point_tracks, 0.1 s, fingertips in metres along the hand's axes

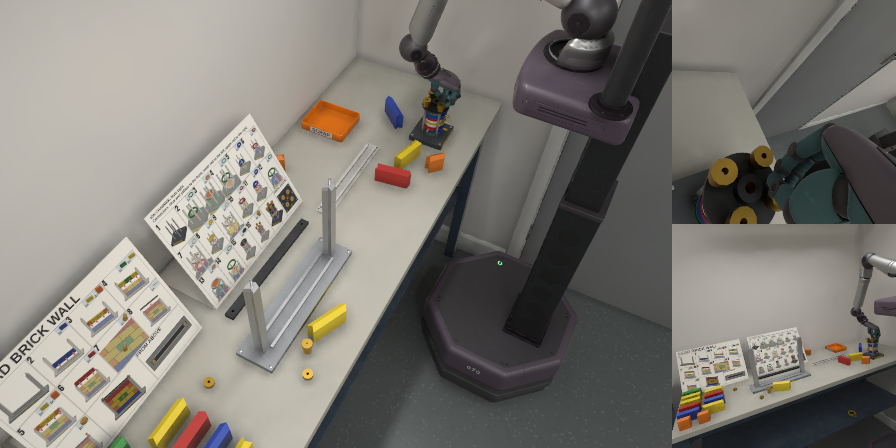R 319 -366 1772, 0 65 76, 99 -11 10, 0, tips 27 51 118, 23 56 125, 6 60 125, -10 43 56, -22 42 51. Base. Camera 1258, 0 -65 -76
0: (446.9, 67.0, 1.681)
1: (438.0, 101.3, 1.772)
2: (444.5, 100.7, 1.773)
3 thumb: (0.027, 0.051, 0.118)
4 index: (0.023, 0.056, 0.125)
5 middle: (0.006, 0.060, 0.125)
6 ring: (-0.010, 0.043, 0.056)
7 little: (-0.022, 0.042, 0.051)
base: (0.000, 0.000, 0.000)

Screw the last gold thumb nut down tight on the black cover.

0: (445.9, 67.9, 1.680)
1: (436.7, 102.2, 1.770)
2: (443.3, 101.6, 1.772)
3 thumb: (0.020, 0.045, 0.120)
4 index: (0.023, 0.054, 0.123)
5 middle: (0.006, 0.055, 0.122)
6 ring: (-0.010, 0.042, 0.059)
7 little: (-0.021, 0.041, 0.053)
